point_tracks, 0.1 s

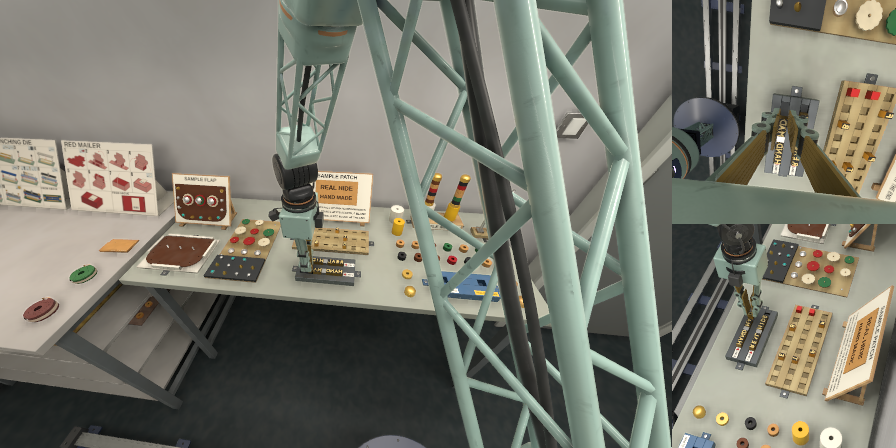R -96 128 767, 0 76 65, 11 -64 76, 16. Camera 660, 0 -76 -65
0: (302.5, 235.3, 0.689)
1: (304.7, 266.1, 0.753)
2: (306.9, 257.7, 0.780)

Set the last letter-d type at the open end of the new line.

0: (303.1, 238.2, 0.696)
1: (305.2, 268.3, 0.761)
2: (307.3, 260.2, 0.787)
